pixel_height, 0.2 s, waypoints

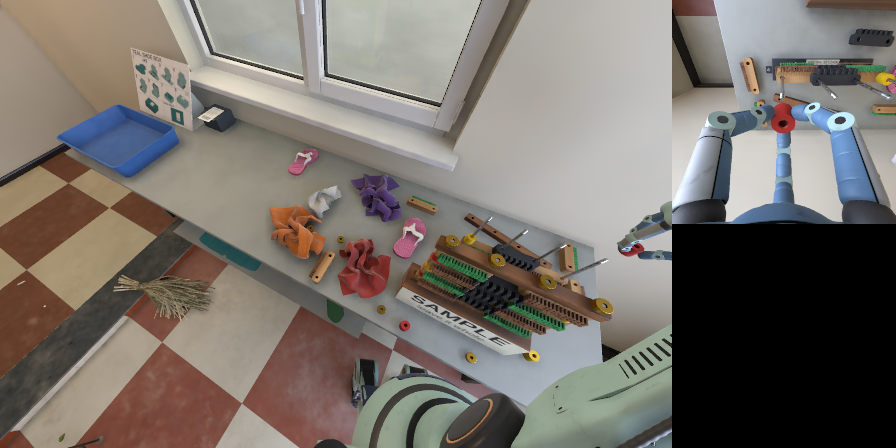R 666 461 240, -2 100 0, -53 -1 85, 24, tips 0 -21 146, 16 9 146, -18 10 146. Base. Camera 774, 0 84 55, 100 0 0

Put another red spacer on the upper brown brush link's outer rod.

R626250295500500500485t500504498i493497497m506497497 B500500500
